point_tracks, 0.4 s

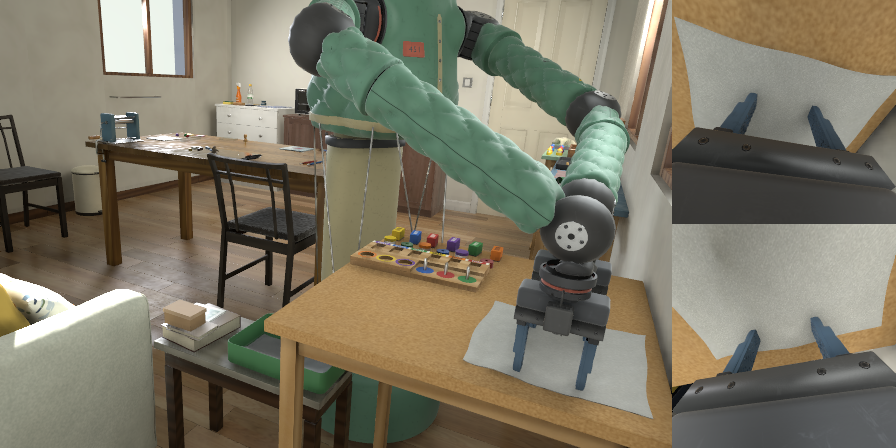R 302 207 696, -5 96 28, 87 18 -45, 72. L 378 172 829, -5 96 28, 88 18 -45, 72. Base. Camera 1151, 5 -96 -28
0: (563.3, 291.0, 0.663)
1: (514.4, 359.3, 0.717)
2: (583.8, 379.5, 0.675)
10: (572.4, 258.3, 0.795)
11: (589.4, 332.6, 0.808)
12: (530.5, 317.8, 0.850)
base: (0.000, 0.000, 0.000)

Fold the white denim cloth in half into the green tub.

0: (562.4, 293.8, 0.664)
1: (515.6, 362.4, 0.717)
2: (581.0, 381.5, 0.677)
10: (571.9, 260.5, 0.796)
11: (587.2, 334.3, 0.811)
12: (531.6, 320.3, 0.850)
